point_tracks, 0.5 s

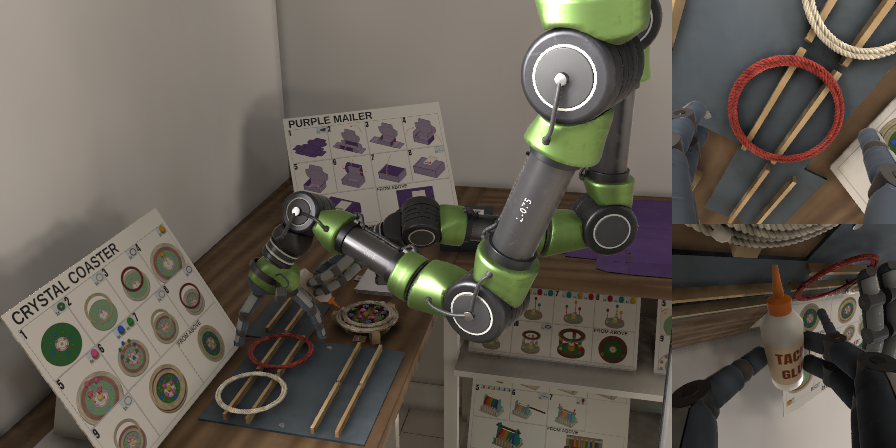R -40 113 1519, -82 56 -14, 25 12 -96, 26, tips 0 -21 145, 12 22 147, -12 22 147. L -100 197 1425, 7 93 37, -99 11 -10, 126, tips 0 75 145, 12 -73 147, -12 -74 146. Base. Camera 1546, -5 -93 -38
0: (364.6, 246.6, 1.536)
1: (311.3, 279.7, 1.541)
2: (316.7, 284.2, 1.496)
3: (0.000, -0.021, 0.145)
4: (0.012, 0.022, 0.147)
5: (-0.012, 0.022, 0.147)
10: (272.9, 272.5, 1.380)
11: (238.7, 337.7, 1.418)
12: (319.4, 327.5, 1.433)
13: (0.000, 0.075, 0.145)
14: (0.012, -0.073, 0.147)
15: (-0.012, -0.074, 0.146)
base: (0.000, 0.000, 0.000)

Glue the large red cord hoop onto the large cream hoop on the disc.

0: (364.0, 252.3, 1.541)
1: (311.6, 285.9, 1.539)
2: (315.3, 289.2, 1.509)
3: (0.000, -0.013, 0.142)
4: (0.012, 0.016, 0.145)
5: (-0.012, 0.015, 0.145)
10: (273.7, 285.5, 1.389)
11: (243.5, 349.5, 1.427)
12: (316.1, 340.2, 1.441)
13: (0.000, 0.064, 0.145)
14: (0.012, -0.063, 0.147)
15: (-0.012, -0.063, 0.147)
